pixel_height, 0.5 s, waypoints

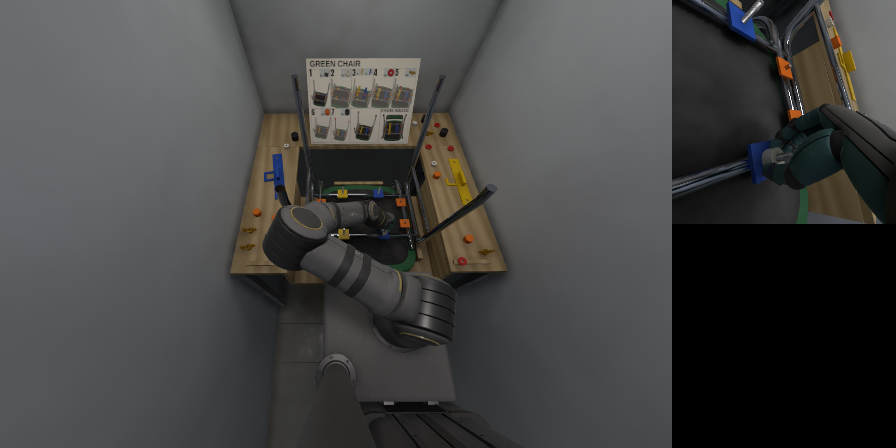R 180 740 365, 11 97 -22, 80 5 60, 15, tips 13 23 104, 21 51 106, 6 51 104. Base. Head 0 62. Camera 843, 0 88 47, 100 0 0

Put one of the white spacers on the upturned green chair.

R383231098500500500505t500497500i500503500m500503500 B500500500
